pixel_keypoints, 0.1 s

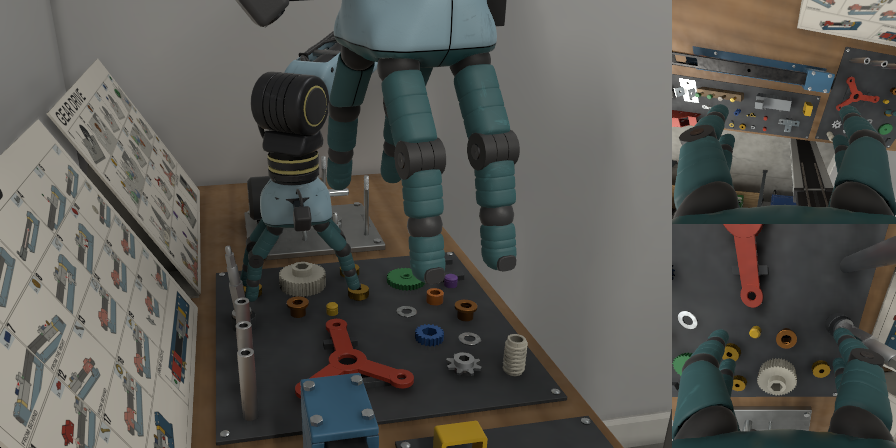R -46 68 813, 2 92 39, -99 8 -15, 110, tips 19 -66 131, 19 61 133, -19 66 131, -19 -66 131. L 40 -13 361, 2 92 39, -31 -37 88, 112, tips 19 66 131, 19 -66 131, -19 -66 131, -19 66 131. Base. Camera 1286, -2 -92 -39

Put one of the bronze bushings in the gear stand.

R457447501513573501406587500t500500500i500510497m500500500r500500500 L574131501 B500500500
